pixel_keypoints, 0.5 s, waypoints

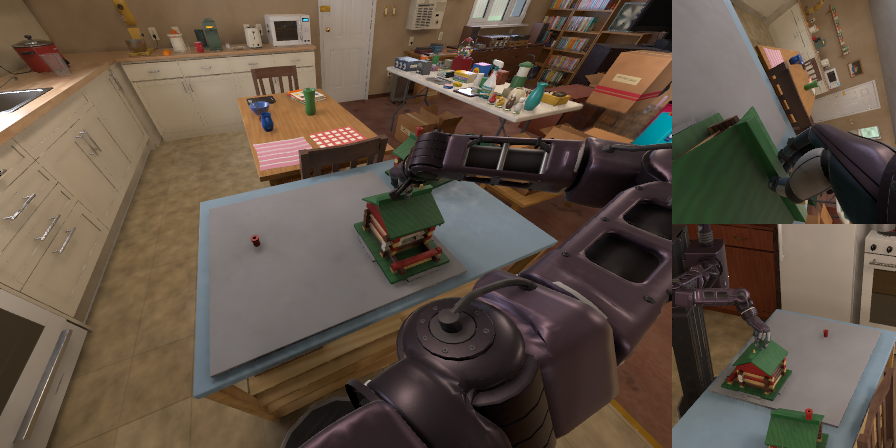R 176 -79 575, 36 53 77, -39 -67 64, 9, tips 13 28 104, 19 50 105, 5 50 106, -8 36 47, -18 35 42. Base. Head -42 45. Camera 1360, 0 -70 -71

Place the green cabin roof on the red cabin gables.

R559407514568460518564454508t500514495i499494498m500492497r500500500l500500500 B500500500 E500500
